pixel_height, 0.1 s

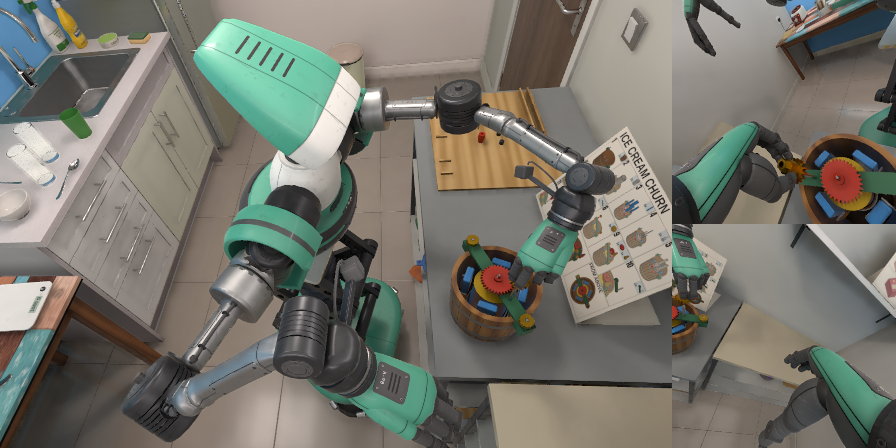R 22 573 126, 0 100 0, 94 0 -33, 96, tips 15 -12 123, 21 106 124, 4 106 125, -13 107 122, -28 104 102. L 284 731 388, 0 100 -1, 68 0 73, 15, tips 16 -30 124, 23 -61 125, 6 -59 125, -10 -43 56, -22 -42 51. Base. Camera 1004, -10 80 60, 99 13 0

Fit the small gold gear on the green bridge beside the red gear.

R404399430t500500500 L521274270500500500485t502484495i498510497m499506497r500500500l501501501 B500500500
